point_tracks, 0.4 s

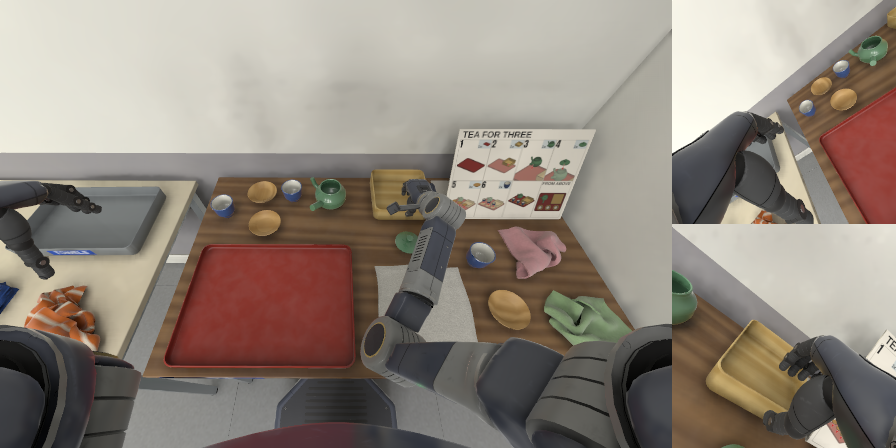R 221 -66 787, 0 31 95, 0 -95 31, 55, tips 15 12 124, 21 82 126, 4 82 125, -12 83 122, -27 85 109. L -418 20 396, 0 58 81, 0 81 -58, 96, tips 15 12 123, 21 -106 124, 4 -106 125, -13 -107 122, -28 -104 102. Base. Head 0 54. Camera 729, 0 -58 -81
0: (418.0, 184.1, 0.673)
1: (407.1, 213.0, 0.775)
2: (404.9, 190.9, 0.799)
3: (0.015, 0.012, 0.124)
4: (0.021, 0.082, 0.126)
5: (0.004, 0.082, 0.125)
6: (-0.012, 0.083, 0.122)
7: (-0.027, 0.085, 0.109)
10: (-19.0, 180.7, 0.298)
11: (43.7, 269.7, 0.362)
12: (89.2, 206.9, 0.430)
13: (0.015, 0.012, 0.123)
14: (0.021, -0.106, 0.124)
15: (0.004, -0.106, 0.125)
16: (-0.013, -0.107, 0.122)
17: (-0.028, -0.104, 0.102)
base: (0.000, 0.000, 0.000)
head: (-0.002, 0.951)

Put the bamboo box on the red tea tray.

0: (416.2, 186.2, 0.690)
1: (405.8, 213.4, 0.793)
2: (403.8, 193.4, 0.815)
3: (0.015, 0.018, 0.124)
4: (0.021, 0.079, 0.126)
5: (0.004, 0.080, 0.125)
6: (-0.012, 0.081, 0.122)
7: (-0.027, 0.082, 0.109)
10: (-18.8, 180.6, 0.299)
11: (43.7, 269.6, 0.362)
12: (89.3, 206.8, 0.430)
